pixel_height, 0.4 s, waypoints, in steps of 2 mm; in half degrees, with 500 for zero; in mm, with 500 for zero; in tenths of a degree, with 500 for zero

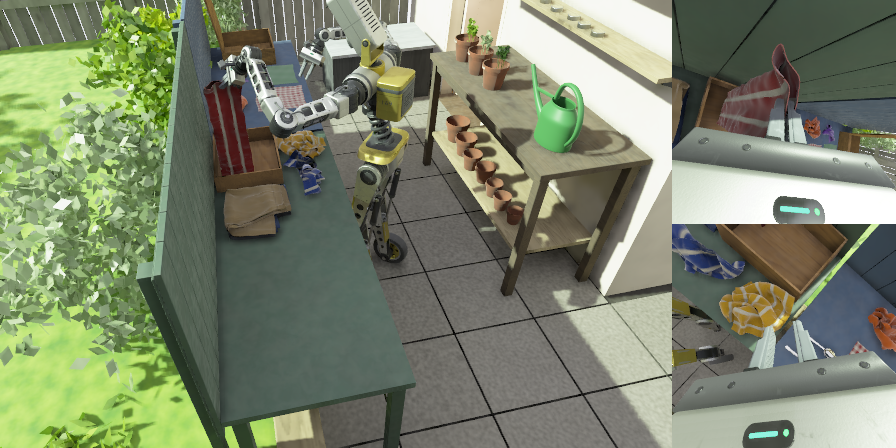R -183 1004 2216, -46 79 -41, -85 -26 45, 26. L -473 835 1782, -69 67 28, -18 -53 83, 3. Base. Camera 2112, -2 66 75, 100 3 0

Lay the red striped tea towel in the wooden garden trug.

R303075554 L224088599489501498498 B500500500
